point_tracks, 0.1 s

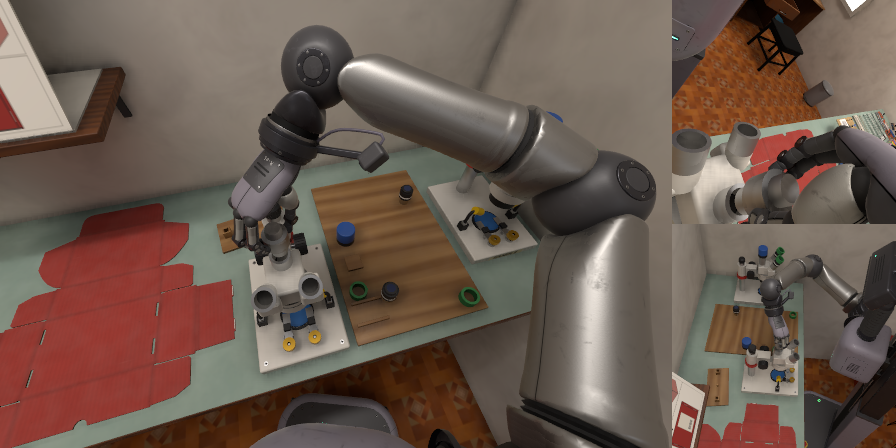R -80 15 370, -1 57 82, -73 55 -39, 28, tips 13 19 104, 20 59 105, 6 59 105, -9 35 47. Base. Camera 588, 0 -59 -81
0: (252.2, 167.2, 0.272)
1: (288.2, 224.3, 0.380)
2: (258.5, 245.1, 0.361)
3: (0.013, 0.019, 0.104)
4: (0.020, 0.059, 0.105)
5: (0.006, 0.059, 0.105)
6: (-0.009, 0.035, 0.047)
base: (0.000, 0.000, 0.000)

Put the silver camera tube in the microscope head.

0: (252.2, 170.6, 0.273)
1: (282.9, 229.2, 0.378)
2: (262.5, 243.4, 0.365)
3: (0.014, 0.035, 0.100)
4: (0.019, 0.050, 0.103)
5: (0.005, 0.052, 0.102)
6: (-0.009, 0.036, 0.047)
